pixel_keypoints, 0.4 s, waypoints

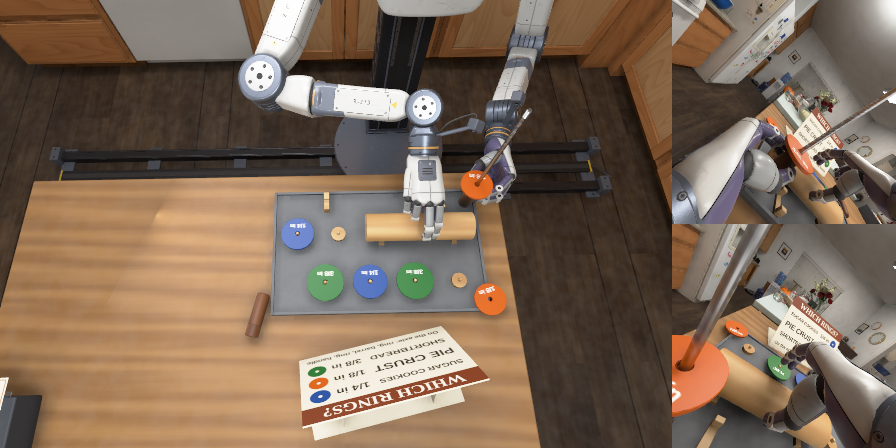R 188 -11 860, 1 67 74, 1 74 -67, 75, tips 15 2 124, 24 92 125, 6 92 125, -10 40 66, -22 39 59. L 297 -78 887, -81 55 -21, -58 -76 29, 21, tips 15 -32 124, 23 -68 125, 8 -68 125, -10 -43 56, -22 -42 50. Base. Camera 880, 0 -35 -94

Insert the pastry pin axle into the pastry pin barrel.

R594439543582476539589528537t500499500i500501500m500500500r500500499l500500500 L676403503632439502639453507t502463482i497521492m498520491r500500500l500500500 B500500500
